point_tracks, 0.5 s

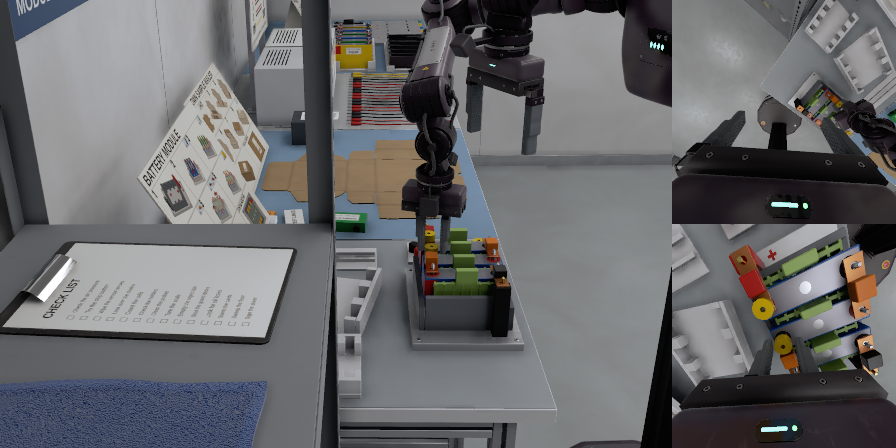R 182 39 1529, 2 90 42, 94 13 -32, 32. L 242 -132 1192, 2 91 42, -51 -35 78, 110. Base. Camera 829, -2 -91 -42
0: (433.5, 185.0, 1.478)
1: (418.1, 241.9, 1.537)
2: (444.8, 245.7, 1.521)
10: (505.1, 52.2, 1.142)
11: (471.1, 122.0, 1.243)
12: (530.5, 145.7, 1.141)
base: (0.000, 0.000, 0.000)

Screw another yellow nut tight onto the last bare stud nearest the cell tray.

0: (434.8, 165.8, 1.490)
1: (419.1, 224.8, 1.542)
2: (446.5, 225.0, 1.539)
10: (505.1, 52.3, 1.142)
11: (471.1, 122.1, 1.243)
12: (530.5, 145.8, 1.141)
